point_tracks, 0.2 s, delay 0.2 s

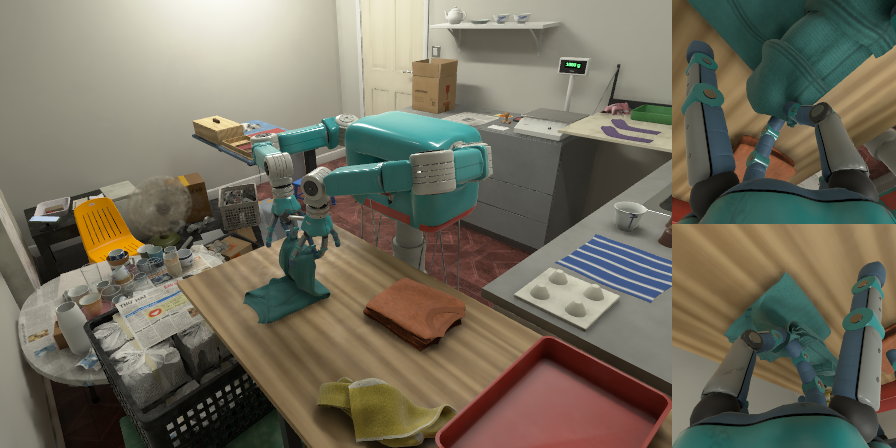R -135 36 1279, 12 93 33, 61 19 -77, 1, tips 0 -5 123, 84 0 118, 0 10 122, -75 0 122. L -54 80 1184, -4 85 53, -63 -43 65, 1, tips 0 8 123, 82 0 119, 0 -7 124, -75 0 122. Base. Camera 760, -7 -88 -46
0: (283.1, 196.7, 1.239)
1: (287.9, 234.4, 1.287)
2: (291.6, 235.9, 1.271)
3: (0.000, -0.005, 0.123)
4: (0.084, 0.000, 0.118)
5: (0.000, 0.010, 0.122)
6: (-0.075, 0.000, 0.122)
10: (316.4, 214.5, 1.121)
11: (313.2, 250.0, 1.191)
12: (317.8, 253.7, 1.177)
13: (0.000, 0.008, 0.123)
14: (0.082, 0.000, 0.119)
15: (0.000, -0.007, 0.124)
16: (-0.075, 0.000, 0.122)
base: (0.000, 0.000, 0.000)

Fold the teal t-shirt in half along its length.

0: (296.8, 186.1, 1.255)
1: (301.6, 223.1, 1.307)
2: (305.3, 224.5, 1.292)
3: (0.000, 0.021, 0.101)
4: (0.085, 0.000, 0.117)
5: (0.000, -0.027, 0.090)
10: (330.0, 202.0, 1.140)
11: (327.9, 237.7, 1.211)
12: (332.4, 240.9, 1.198)
13: (0.000, -0.019, 0.101)
15: (0.000, 0.031, 0.086)
